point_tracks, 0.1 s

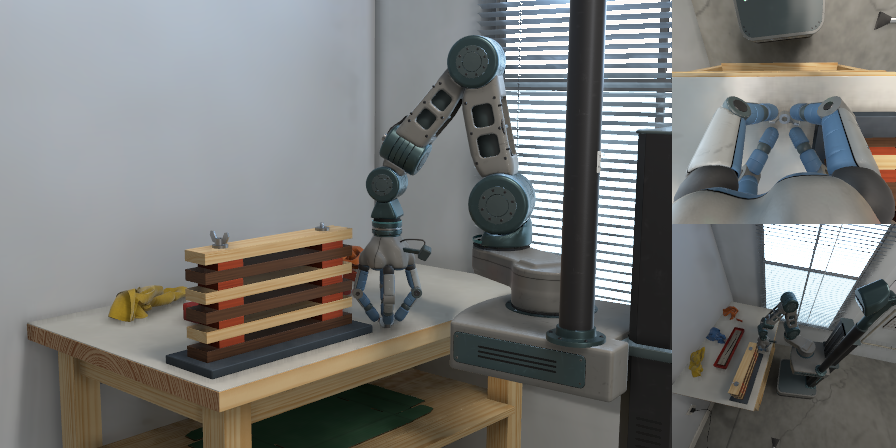R 102 178 1878, 1 99 15, -100 1 -1, 29, tips 0 -24 157, 24 0 157, 0 24 157, -24 0 157. Base. Camera 1337, 0 -99 -16
0: (386.0, 252.9, 1.859)
1: (398.2, 311.9, 1.878)
2: (373.7, 312.1, 1.878)
3: (0.000, -0.024, 0.157)
4: (0.024, 0.000, 0.157)
5: (0.000, 0.024, 0.157)
6: (-0.024, 0.000, 0.157)
base: (0.000, 0.000, 0.000)

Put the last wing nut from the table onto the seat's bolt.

0: (386.2, 258.4, 1.861)
1: (398.1, 317.3, 1.880)
2: (373.6, 317.5, 1.879)
6: (-0.025, 0.000, 0.157)
